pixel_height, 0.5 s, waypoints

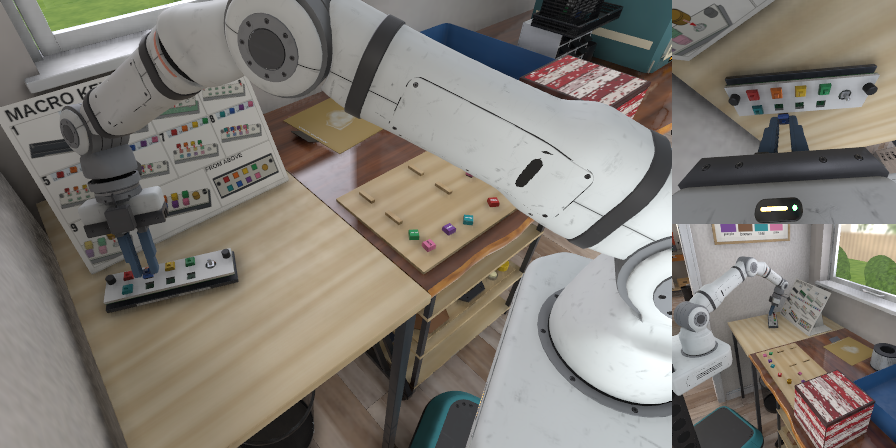R -325 511 437, 11 92 -37, 96 0 28, 14. Base. Camera 577, -3 70 72, 100 4 0

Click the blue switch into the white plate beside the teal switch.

R142271056500500501486 B499500500
